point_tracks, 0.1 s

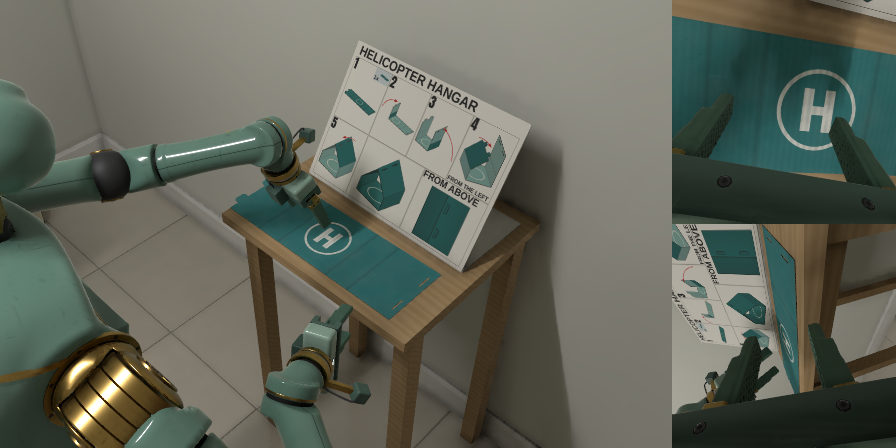R 13 168 1236, 38 -40 83, -7 89 46, 44. L -54 -26 1440, 33 57 76, 65 45 -62, 88. Base. Camera 1008, -1 -73 -68
0: (313.9, 362.7, 1.136)
1: (344.2, 307.1, 1.221)
2: (341.5, 338.3, 1.250)
10: (284.3, 171.7, 1.349)
11: (325.0, 221.9, 1.407)
12: (290.6, 197.7, 1.473)
base: (0.000, 0.000, 0.000)

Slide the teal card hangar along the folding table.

0: (307.4, 371.8, 1.151)
1: (343.2, 322.8, 1.240)
2: (340.8, 355.4, 1.263)
10: (299.9, 178.3, 1.344)
11: (337.3, 230.4, 1.403)
12: (307.4, 200.4, 1.470)
